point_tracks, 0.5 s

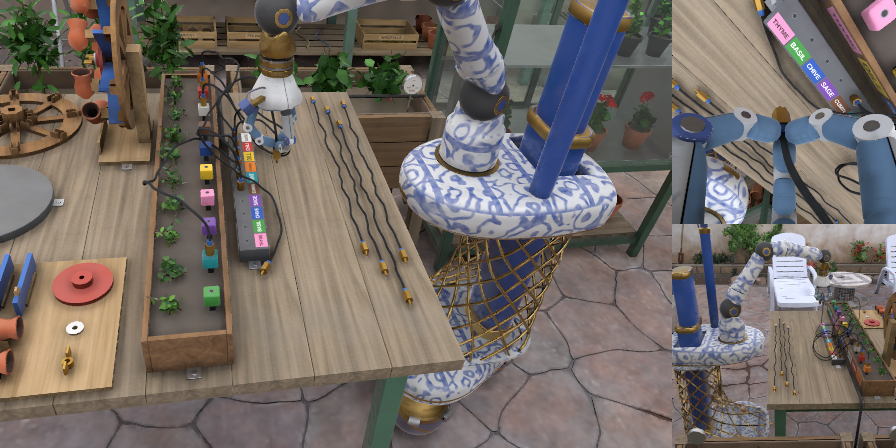R -113 -146 1100, -7 81 59, -51 -53 68, 5, tips 0 -12 132, 8 5 131, -8 5 131. Base. Camera 805, 9 -77 -63
0: (275.7, 86.4, 1.029)
1: (278.2, 148.9, 1.091)
2: (272.5, 143.1, 1.108)
3: (0.000, -0.012, 0.132)
4: (0.008, 0.005, 0.131)
5: (-0.008, 0.005, 0.131)
base: (0.000, 0.000, 0.000)

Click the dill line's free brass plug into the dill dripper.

0: (235.7, 80.2, 1.057)
1: (236.9, 138.4, 1.129)
2: (232.0, 133.2, 1.140)
3: (0.000, -0.005, 0.127)
4: (0.000, 0.000, 0.125)
5: (0.000, 0.000, 0.125)
